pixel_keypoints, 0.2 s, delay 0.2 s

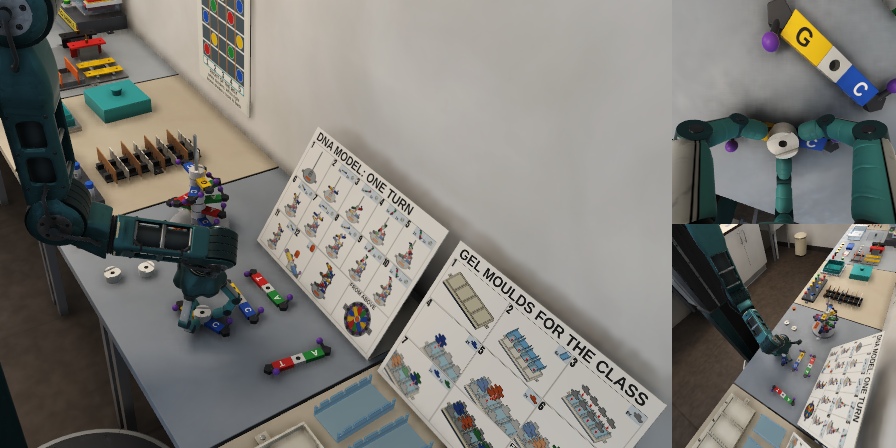R -266 188 1372, -7 79 61, 64 51 -57, 38, tips 0 -29 135, 23 13 136, -23 13 136. Base. Camera 1016, 8 -79 -61

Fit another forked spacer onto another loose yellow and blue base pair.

R364571499358623500376651497t500498501i504502500m496502501 B500500500
